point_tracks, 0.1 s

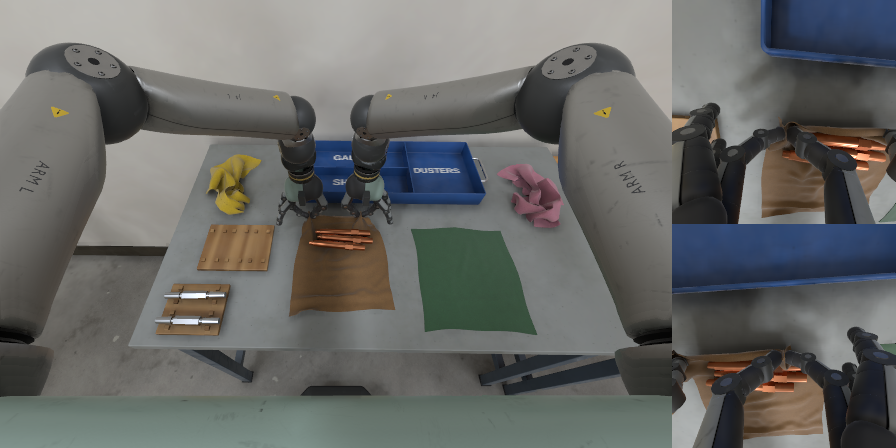R 68 -30 776, -1 58 82, 100 1 1, 0, tips 0 -11 144, 23 78 145, 0 7 144, -23 78 145. L -75 -27 776, 2 58 81, 100 -1 -2, 0, tips 0 11 144, 23 -78 145, 0 -6 144, -23 -77 145. Base. Head 0 54. Camera 668, 0 -58 -82
0: (364.2, 181.1, 0.678)
1: (356.1, 211.9, 0.776)
2: (363.7, 212.0, 0.776)
3: (0.000, -0.011, 0.144)
4: (0.023, 0.078, 0.145)
5: (0.000, 0.007, 0.144)
6: (-0.023, 0.078, 0.145)
10: (302.2, 182.3, 0.678)
11: (311.1, 213.1, 0.775)
12: (303.7, 213.1, 0.776)
13: (0.000, 0.011, 0.144)
14: (0.023, -0.078, 0.145)
15: (0.000, -0.006, 0.144)
16: (-0.023, -0.077, 0.145)
base: (0.000, 0.000, 0.000)
head: (-0.001, 0.949)

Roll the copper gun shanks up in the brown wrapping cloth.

0: (364.7, 184.1, 0.668)
1: (356.5, 215.1, 0.766)
2: (364.0, 215.2, 0.766)
3: (0.000, 0.001, 0.138)
5: (0.000, -0.008, 0.137)
10: (301.9, 185.3, 0.668)
11: (310.8, 216.1, 0.766)
12: (303.4, 216.2, 0.766)
13: (0.000, 0.000, 0.138)
15: (0.000, 0.008, 0.137)
head: (-0.003, 0.949)
